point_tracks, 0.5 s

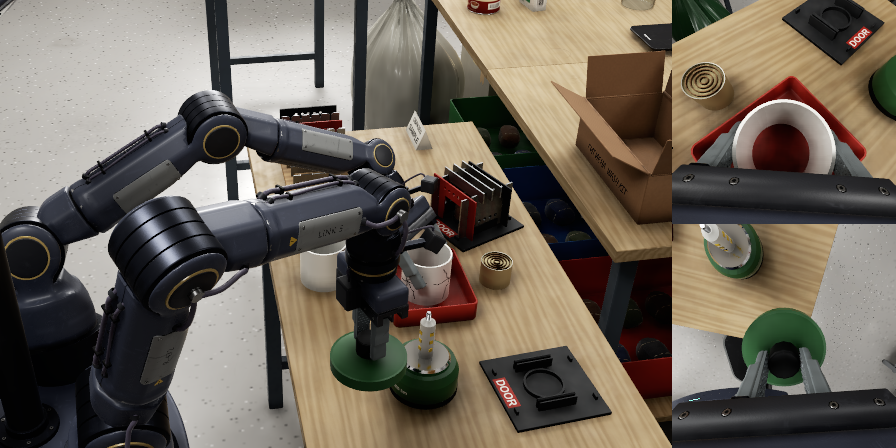R 46 158 1260, -1 83 56, 46 50 -73, 34. L 172 79 1664, 50 85 15, -57 46 -68, 88. Base. Camera 1920, 1 -82 -57
0: (371.2, 268.7, 1.192)
1: (359.1, 327.6, 1.279)
2: (378.8, 351.4, 1.240)
10: (398.1, 210.2, 1.646)
11: (415.7, 282.6, 1.628)
12: (446.0, 252.9, 1.701)
base: (0.000, 0.000, 0.000)

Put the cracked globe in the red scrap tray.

0: (371.1, 268.6, 1.192)
1: (365.1, 334.9, 1.267)
2: (372.4, 343.6, 1.252)
10: (397.8, 213.6, 1.650)
11: (413.0, 288.1, 1.626)
12: (447.7, 253.9, 1.710)
